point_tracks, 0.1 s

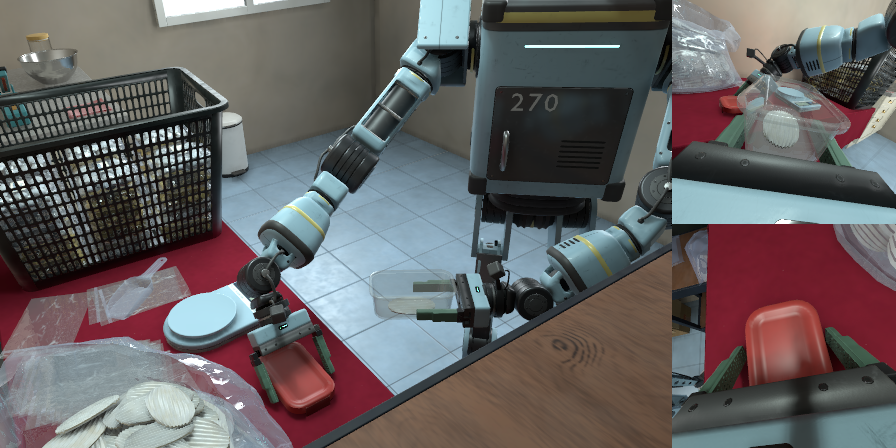R -64 291 1029, 40 91 -9, -83 32 -46, 110. L 165 148 1077, -100 2 6, 4 -50 86, 76. Camera 782, -5 -87 -50
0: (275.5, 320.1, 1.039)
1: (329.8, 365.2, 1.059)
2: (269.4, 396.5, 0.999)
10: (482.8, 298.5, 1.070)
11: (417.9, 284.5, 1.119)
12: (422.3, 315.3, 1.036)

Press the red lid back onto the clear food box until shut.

0: (275.4, 319.7, 1.040)
1: (320.8, 369.4, 1.050)
2: (279.0, 391.0, 1.009)
10: (482.7, 298.4, 1.070)
11: (418.0, 285.8, 1.115)
12: (422.0, 313.4, 1.040)
